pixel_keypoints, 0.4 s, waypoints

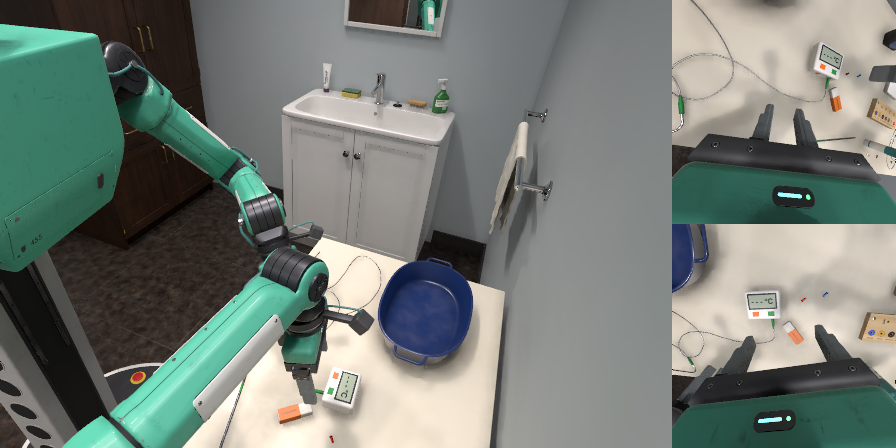R -34 241 661, 11 81 58, -15 59 -80, 88. L -83 176 830, 30 94 18, -18 24 -95, 30. Base. Camera 704, 5 -82 -57

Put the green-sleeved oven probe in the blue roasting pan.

R384648415439673417428768402 L432512572455584607460565596 B500500500
